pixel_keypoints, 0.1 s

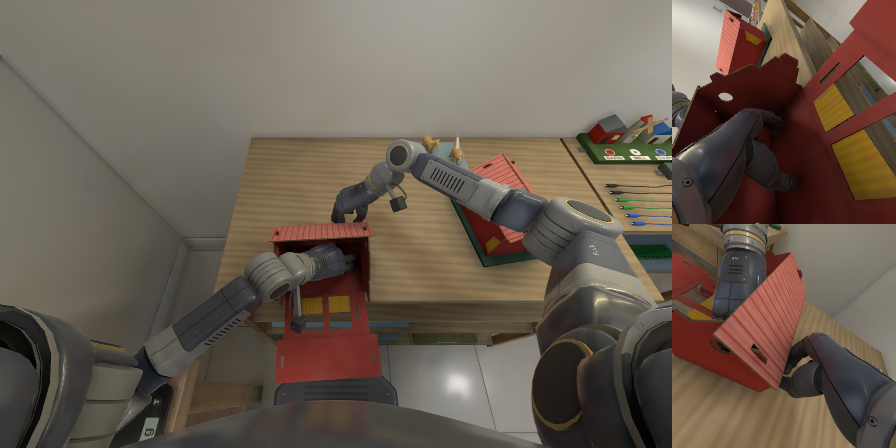R 38 8 708, 2 65 76, -100 2 0, 0, tips 14 40 125, 23 47 122, 6 61 125, -10 40 66, -21 39 60. L -20 110 690, -7 13 99, -97 23 -10, 79, tips 7 -6 124, 22 -103 124, 6 -96 125, -10 -40 64, -21 -39 59. Base. Head 0 58. Camera 1509, 0 -53 -85

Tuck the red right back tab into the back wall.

R516454501518503500511503500t501503498i497492496m500500500r500500500l500500500 L492565529469572520508557527t509507500i502508502m500500500r500500499l500500500 B500500500 E500500
